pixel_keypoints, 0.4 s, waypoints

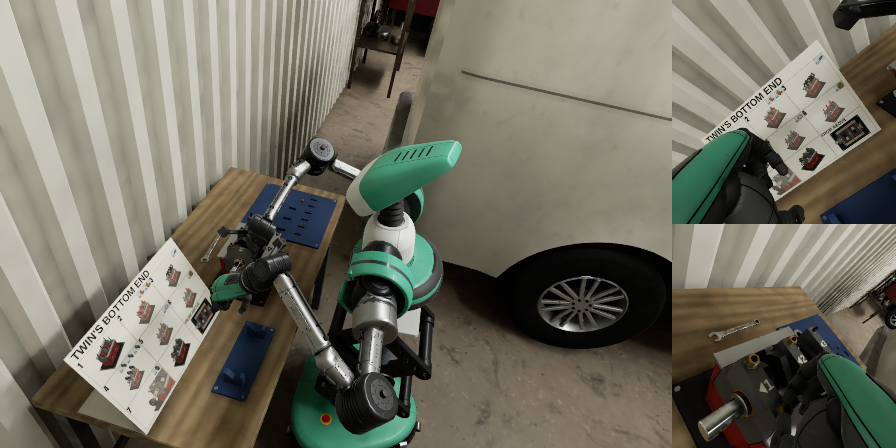R -269 91 1309, -16 76 63, -22 -65 73, 1, tips 16 35 106, 18 57 108, 7 45 63, -10 43 56, -22 42 51. L -257 203 1008, -14 77 63, 96 26 -10, 22, tips 15 -21 124, 15 -72 125, 6 -43 74, -10 -40 66, -21 -39 60. Base. Camera 1112, 14 -76 -63

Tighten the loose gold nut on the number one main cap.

R417499498415542501416540496t504516491i503486491m500500500r500499500l500500500 L394571500t500500500i500500500m500500499r500500500l500500500 B500500500
